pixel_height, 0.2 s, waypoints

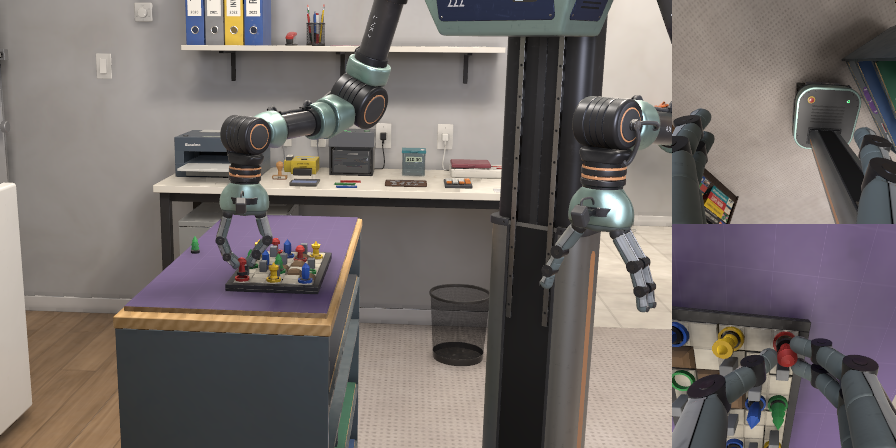R -172 398 1520, -4 100 0, -100 -4 -7, 10, tips 0 -14 145, 12 14 147, -12 14 147. L 369 336 1133, 0 100 0, -74 0 67, 126, tips 0 75 145, 12 -74 147, -12 -74 147. Base. Camera 464, 0 21 98, 100 -1 0

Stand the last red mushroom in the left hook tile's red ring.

R242259065500500500490t500505498i500498499m500497499 L594288128 B500500500
